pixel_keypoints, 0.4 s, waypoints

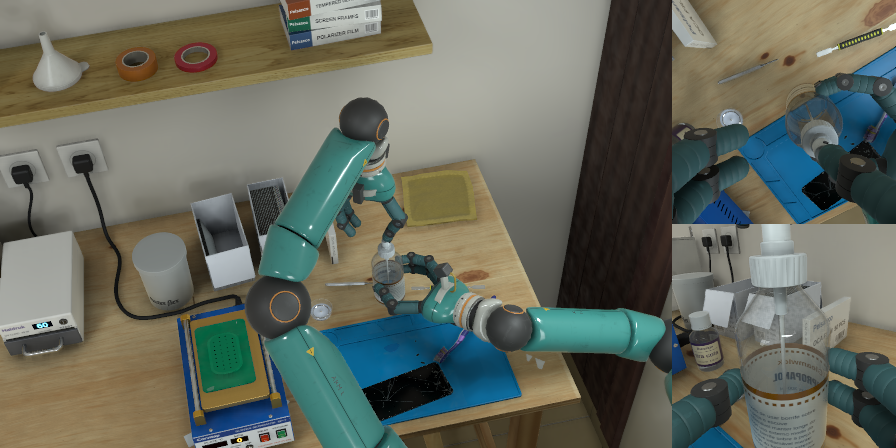R 97 93 1567, -75 -31 59, 63 -60 49, 46, tips 0 -31 145, 12 32 146, -12 32 146. L 57 9 1507, 7 68 73, 91 26 -33, 44, tips 0 31 145, 12 -30 147, -12 -30 147. Camera 1315, -7 -68 -73

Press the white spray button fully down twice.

R611614499546591501564563496t500532487i500474492m500474492 L530441509552525508515509509t500501500i500499500m500500500
